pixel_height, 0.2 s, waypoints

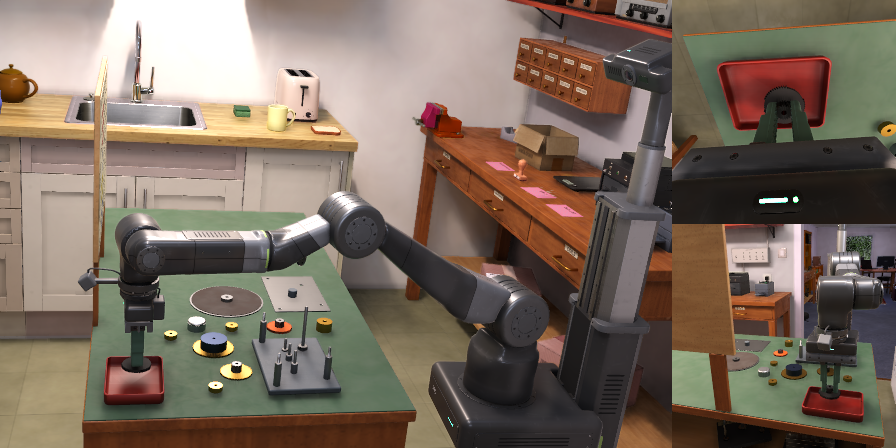R -283 745 1367, 0 100 0, -24 0 97, 16. Base. Camera 798, 3 32 95, 99 -10 0

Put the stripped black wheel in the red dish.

R136355055500500500484 B500500500
